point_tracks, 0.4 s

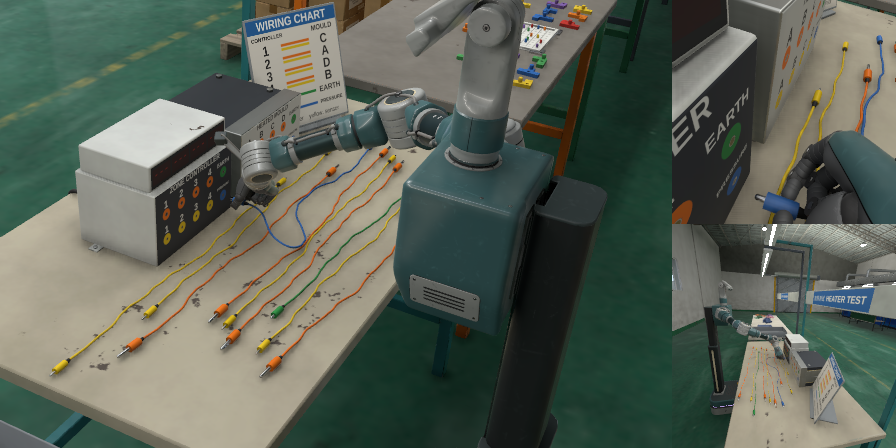R -218 -41 2040, -48 68 55, 42 -37 83, 1, tips 17 36 106, 18 59 107, 6 45 63, -10 42 56, -22 42 51. Base. Camera 1948, 7 -85 -53
0: (261.5, 166.5, 1.974)
1: (235.9, 206.3, 2.032)
2: (240.6, 203.0, 2.049)
3: (0.017, 0.036, 0.106)
4: (0.018, 0.059, 0.107)
5: (0.006, 0.045, 0.063)
6: (-0.010, 0.042, 0.056)
7: (-0.022, 0.042, 0.051)
base: (0.000, 0.000, 0.000)

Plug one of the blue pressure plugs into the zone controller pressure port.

0: (256.0, 165.1, 1.984)
1: (229.4, 203.3, 2.043)
2: (234.1, 200.3, 2.059)
3: (0.019, 0.049, 0.098)
4: (0.021, 0.046, 0.099)
6: (-0.011, 0.042, 0.056)
7: (-0.021, 0.042, 0.051)
